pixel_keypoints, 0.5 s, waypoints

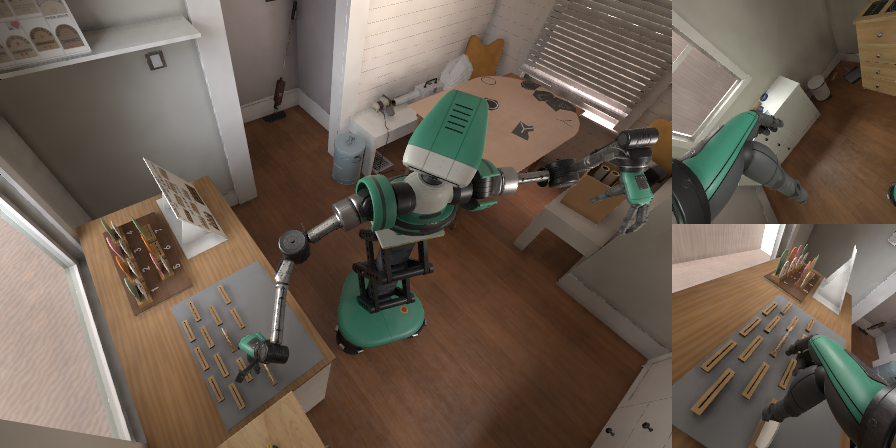R -293 449 1068, -19 71 68, -69 -59 42, 62, tips 15 -6 124, 15 100 125, 6 43 74, -10 40 66, -21 39 60. L 804 -27 941, -6 61 79, -29 -77 57, 96, tips 15 12 123, 21 -106 124, 4 -106 125, -13 -107 122, -28 -104 102. Base. Camera 1268, 6 -61 -79

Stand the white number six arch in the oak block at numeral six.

R430691515437728516424694523t500500500m500500500r500500500l500500500 L803442500756463500786508500 B500500500
